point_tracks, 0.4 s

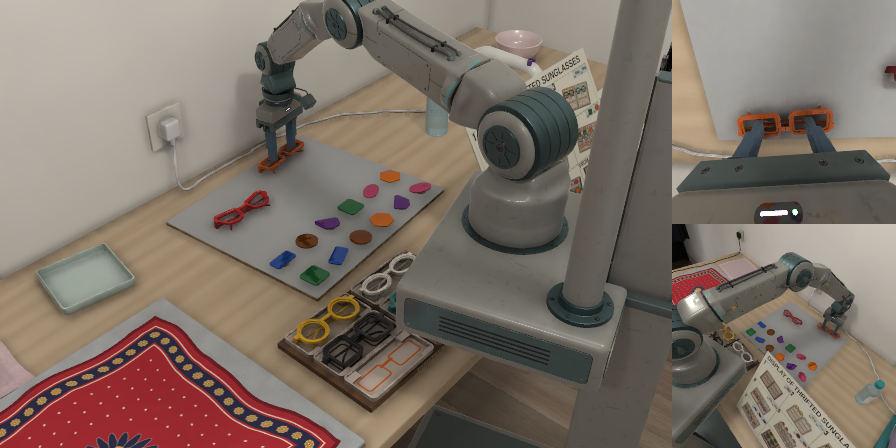R -122 -172 1764, 2 81 58, -55 50 -67, 58. Base. Camera 1719, -2 -81 -59
0: (277.7, 99.8, 1.694)
1: (291.4, 140.2, 1.790)
2: (270.7, 155.1, 1.738)
base: (0.000, 0.000, 0.000)

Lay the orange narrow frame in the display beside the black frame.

0: (278.0, 102.0, 1.697)
1: (291.6, 142.2, 1.794)
2: (270.9, 157.1, 1.741)
